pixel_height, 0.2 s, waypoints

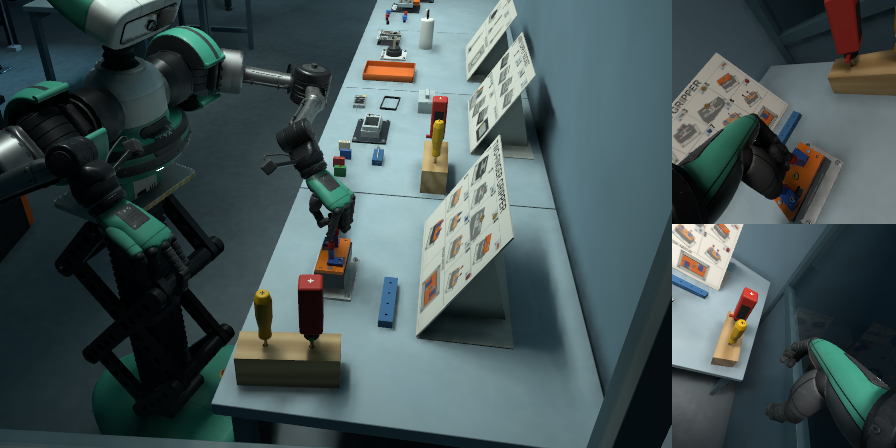R -275 608 762, 0 100 0, 90 0 -43, 65, tips 15 6 124, 23 87 126, 6 87 125, -10 40 66, -21 39 59. L -9 747 1079, 0 100 -2, -77 2 64, 0, tips 21 -44 80, 17 -47 124, 6 -44 74, -10 -40 66, -22 -39 60. Base. Camera 883, 0 55 83, 100 0 0

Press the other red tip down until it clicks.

R159277275500500500500t499499500m500501500r500500500l500500500 L329238126501500501500t500500501i497488503m500500500r500500500l500500500 B500500500
